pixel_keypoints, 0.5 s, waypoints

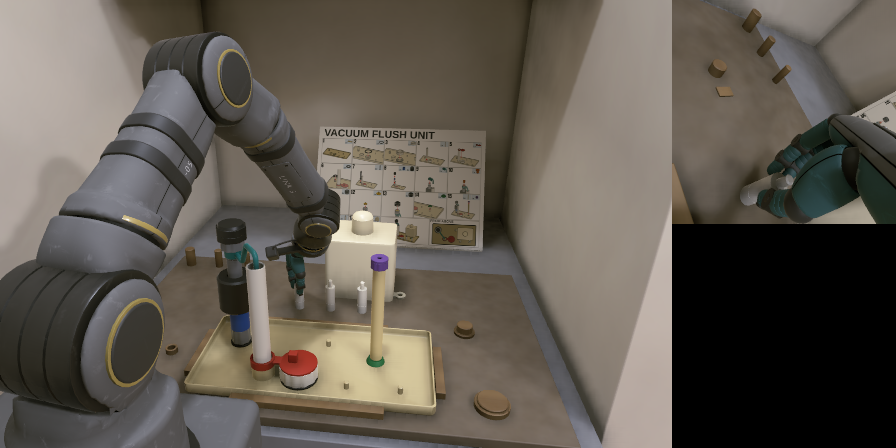R -72 116 922, -1 92 40, -32 -38 87, 13, tips 13 24 105, 18 49 106, 4 50 105. Base. Camera 541, 0 -92 -40

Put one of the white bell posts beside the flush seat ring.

R459482486462575493460567480t501509498i500498499m500495499 B500500500
